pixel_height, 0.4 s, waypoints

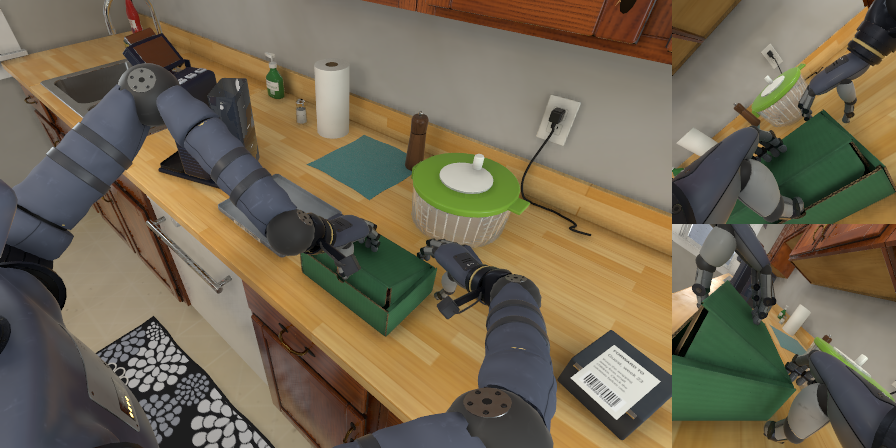R 186 630 558, -20 89 40, -30 -44 85, 66, tips 15 6 125, 21 87 125, 4 88 125, -12 88 122, -28 89 109. L 37 579 556, 16 97 18, -67 24 -71, 67, tips 14 -6 124, 21 -88 125, 4 -89 125, -13 -87 122, -27 -89 109. Base. Camera 685, -1 66 75, 100 1 0

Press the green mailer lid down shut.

R428276052500498500498t500500500i503495500m500499500r500500500l500500500 L356260104498503501527t503512501i500486500m499485500r500487500l500490496 B500500500
